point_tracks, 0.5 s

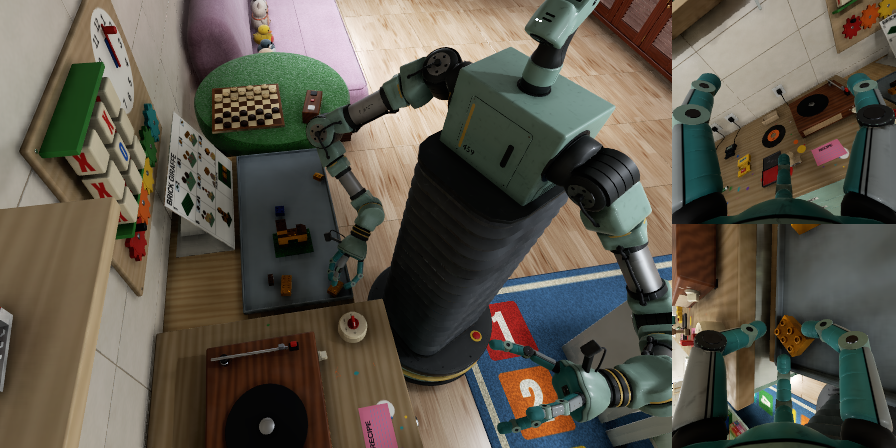R 6 177 1233, -42 90 8, 29 5 96, 47, tips 0 -32 147, 27 16 147, -27 16 147. L 291 283 661, -100 6 0, -5 -82 57, 142, tips 0 82 147, 71 -41 147, -71 -41 147. Base. Camera 1138, 3 -60 -80
0: (353.4, 245.1, 1.224)
1: (333.9, 280.8, 1.201)
2: (340.0, 279.0, 1.265)
3: (0.000, -0.032, 0.147)
4: (0.027, 0.016, 0.147)
5: (-0.027, 0.016, 0.147)
10: (582.2, 388.4, 0.660)
11: (496.3, 344.7, 0.707)
12: (526.1, 448.8, 0.614)
13: (0.000, 0.082, 0.147)
14: (0.071, -0.041, 0.147)
15: (-0.071, -0.041, 0.147)
base: (0.000, 0.000, 0.000)

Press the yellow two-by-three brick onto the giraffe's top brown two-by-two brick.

0: (352.9, 247.1, 1.228)
1: (333.9, 282.5, 1.210)
2: (339.1, 280.9, 1.265)
3: (0.000, -0.024, 0.147)
4: (0.019, 0.011, 0.147)
5: (-0.020, 0.012, 0.147)
10: (582.2, 388.2, 0.660)
11: (496.3, 344.4, 0.707)
12: (526.2, 448.5, 0.614)
